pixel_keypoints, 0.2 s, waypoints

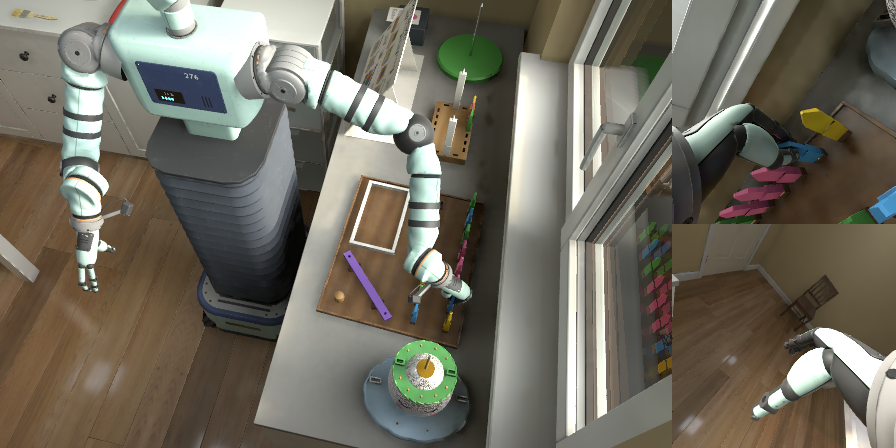R -523 101 1258, 3 52 86, -22 84 -50, 81, tips 13 -10 103, 18 89 104, 3 90 105. L 298 190 1414, 7 41 91, -96 -23 17, 4, tips 13 -28 104, 18 -43 106, 3 -46 105. Base. Camera 1405, -3 -52 -85

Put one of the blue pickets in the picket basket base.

Rt500500500 L623589499614609499620612500t501489496i499508497m500503499
